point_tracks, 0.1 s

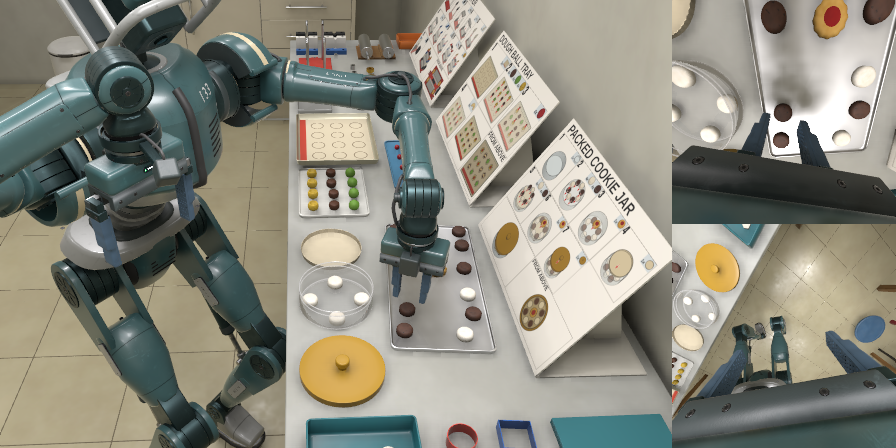R -239 10 796, -1 80 60, -60 48 -64, 110. L 134 123 1114, -1 79 61, 94 21 -26, 38. Base. Camera 821, 1 -80 -60
0: (133.3, 150.4, 0.723)
1: (188.1, 208.0, 0.837)
2: (108.2, 256.7, 0.754)
10: (415.0, 239.7, 1.040)
11: (424.8, 295.1, 1.106)
12: (393.6, 287.3, 1.121)
base: (0.000, 0.000, 0.000)

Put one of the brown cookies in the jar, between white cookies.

10: (414.0, 242.7, 1.044)
11: (423.9, 297.7, 1.110)
12: (392.8, 290.0, 1.125)
